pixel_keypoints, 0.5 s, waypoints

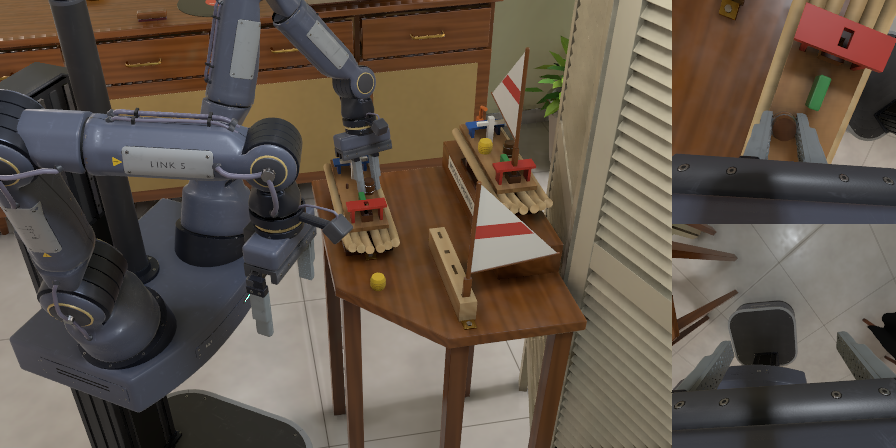R -66 98 1028, 4 80 59, -42 55 -72, 110. L 69 -82 1629, 15 92 37, -92 27 -29, 24. Base. Camera 990, -4 -80 -59

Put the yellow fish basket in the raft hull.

R443501500471565500427655500 L524348492519435491544424494 B500500500
